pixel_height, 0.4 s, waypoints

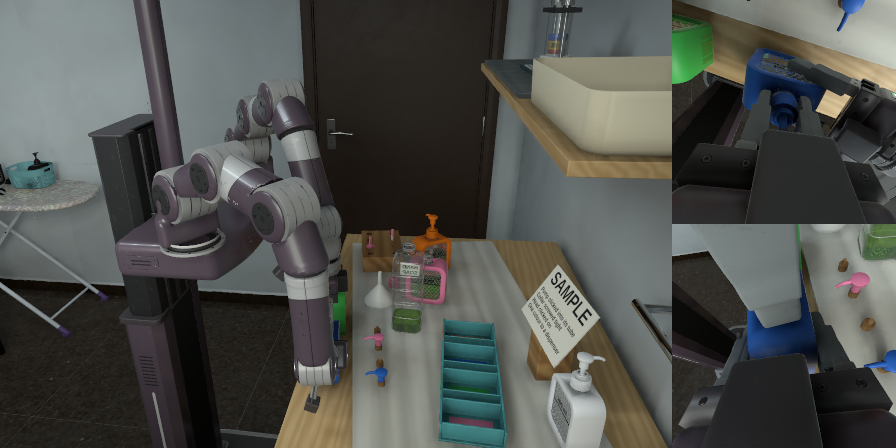R -40 667 890, 4 49 87, 100 0 -5, 58. L -38 611 902, 0 100 0, 5 0 -100, 31. Base. Camera 742, -1 40 92, 100 3 0

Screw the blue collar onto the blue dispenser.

R325346075500500500490 L325321130501608500469 B500500500
